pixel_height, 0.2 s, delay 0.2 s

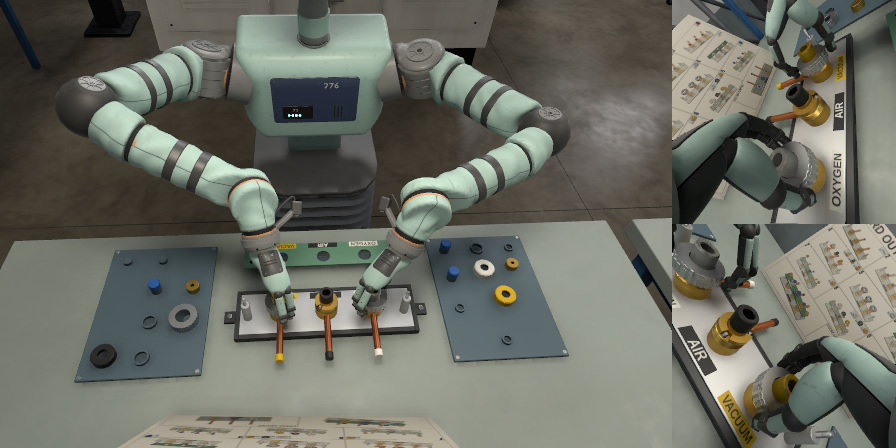R -83 716 441, -1 100 0, 35 1 -94, 54, tips 13 6 105, 20 72 106, 5 72 106. L 84 715 451, 0 100 0, 67 0 75, 54, tips 14 -6 104, 20 -72 105, 5 -72 106. Base. Camera 771, 2 75 66, 100 -2 0

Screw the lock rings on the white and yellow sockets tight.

R279299056501408499499t500500500i500500500m500500499 L372296056500408500499t499499500i500499500m500500500 B500500500
